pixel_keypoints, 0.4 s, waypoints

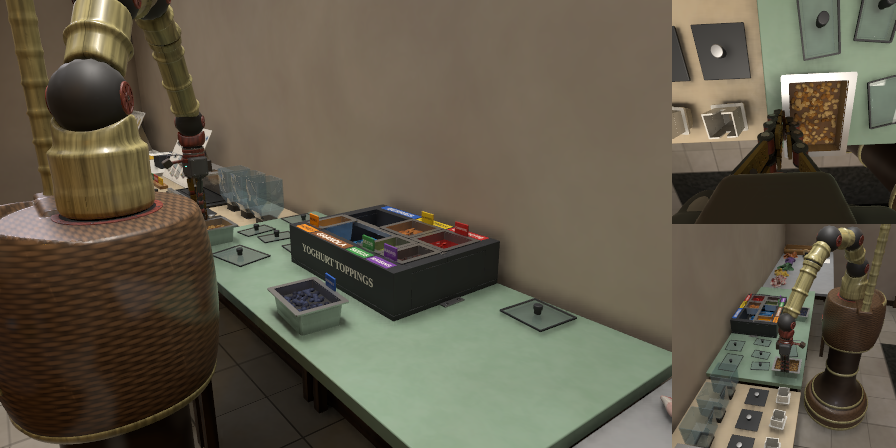R -415 -31 1571, 4 96 29, 55 22 -80, 3. Base. Camera 491, -3 -96 -29

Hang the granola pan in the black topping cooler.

R375368435378430434382430440 B500500500
